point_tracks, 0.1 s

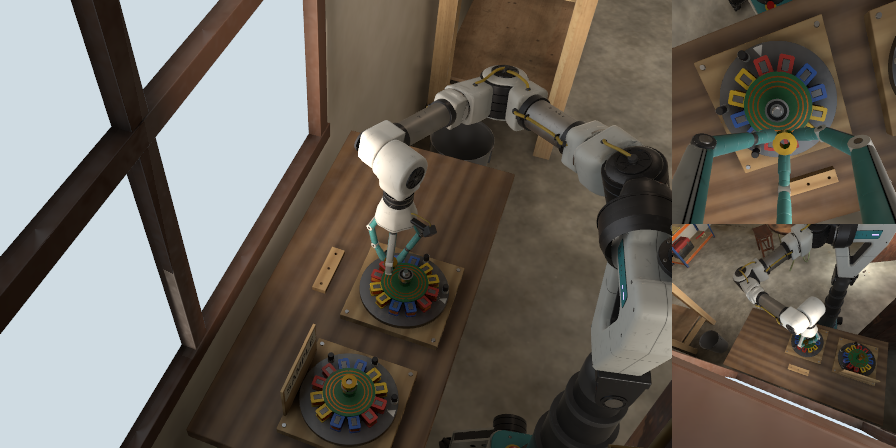R 118 81 1595, -1 64 77, -94 25 -22, 24, tips 0 -17 199, 16 10 200, -16 10 199. Base. Camera 1386, 0 -64 -77
0: (394.0, 225.2, 1.502)
1: (399.5, 258.0, 1.599)
2: (380.7, 263.2, 1.590)
3: (0.000, -0.017, 0.199)
4: (0.016, 0.010, 0.200)
5: (-0.016, 0.010, 0.199)
base: (0.000, 0.000, 0.000)

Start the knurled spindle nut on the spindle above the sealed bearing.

0: (409.0, 229.6, 1.490)
1: (410.9, 263.2, 1.585)
2: (398.7, 267.5, 1.578)
3: (0.000, -0.007, 0.196)
4: (0.003, 0.002, 0.195)
5: (-0.003, 0.002, 0.195)
